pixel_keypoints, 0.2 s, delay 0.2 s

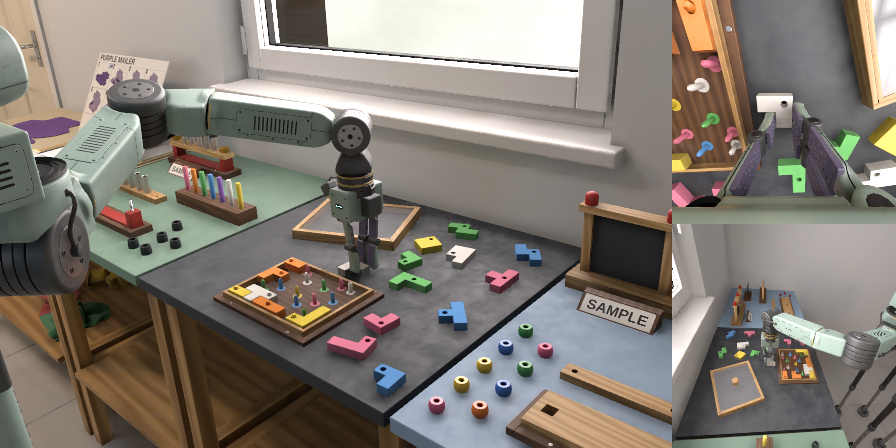R 46 66 1242, 8 91 40, 74 -32 59, 20. Base. Camera 590, -8 -91 -40

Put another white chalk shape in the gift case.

R519446490516542492530532490 B500500500
